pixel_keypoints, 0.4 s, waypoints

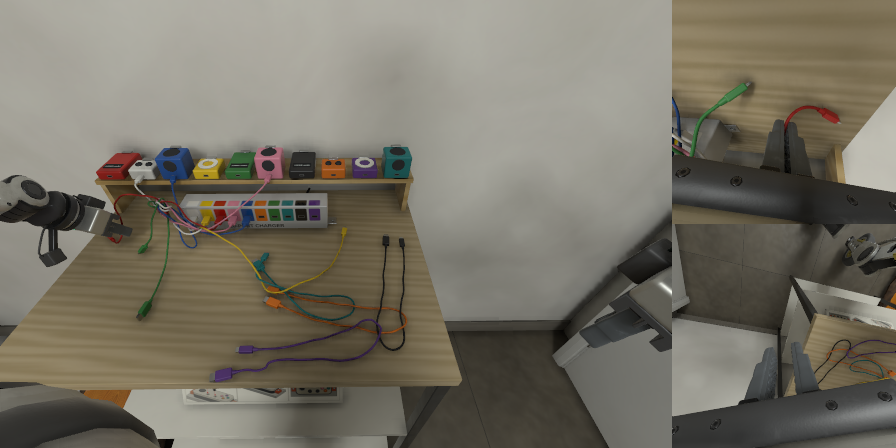R 300 119 330, -8 62 78, -90 30 -33, 19. L -485 15 672, 14 26 95, -97 -18 19, 3. Base. Head 25 42. Camera 503, 0 -74 -67

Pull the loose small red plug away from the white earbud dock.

R871579500775646500754667500 L229506461282527465287530466 B500500500
